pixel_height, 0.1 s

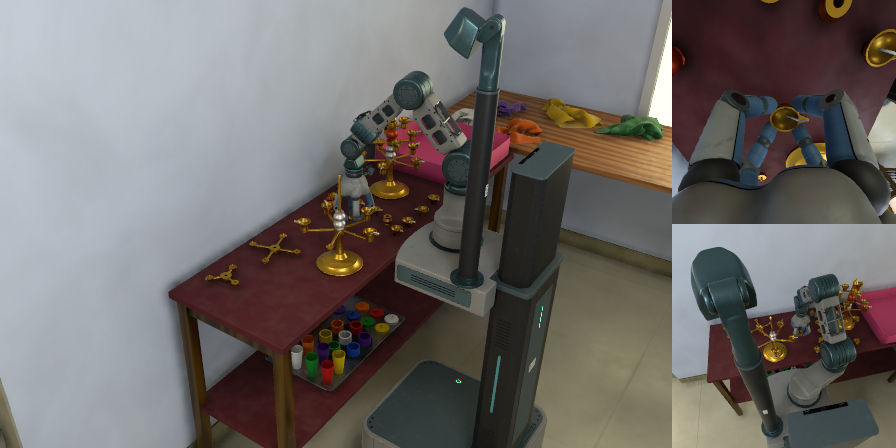R 55 1207 2086, 0 100 0, 12 0 -99, 35, tips 0 -26 157, 28 0 158, 0 28 158, -26 0 157. Base. Camera 1273, 0 51 86, 100 0 0

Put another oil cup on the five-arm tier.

R355204122500521500485t500508497i487500495m500486495r513500495 B500500500
